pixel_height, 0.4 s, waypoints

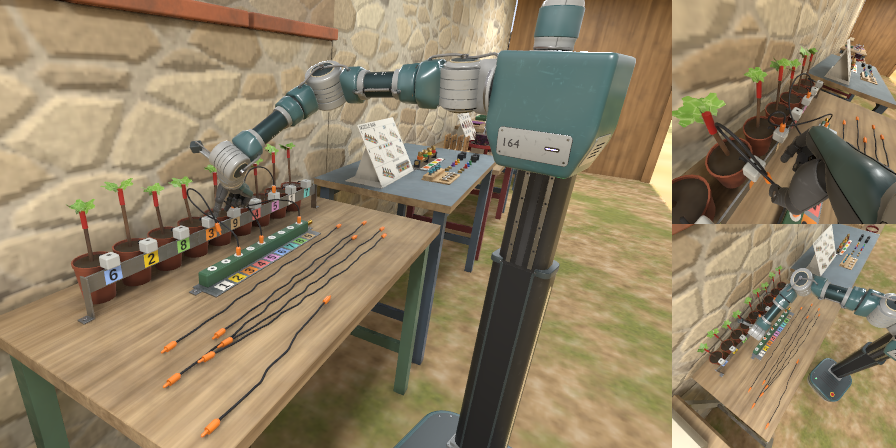R -292 396 1059, -40 91 13, 31 0 95, 20, tips 15 22 124, 15 71 125, 7 43 74, -10 41 66, -22 39 59. Base. Camera 558, 2 37 93, 100 -6 0

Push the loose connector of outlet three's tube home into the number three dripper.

R217225111500506500501t500500500i500500500m500500500r500500500l500500500 B500500500
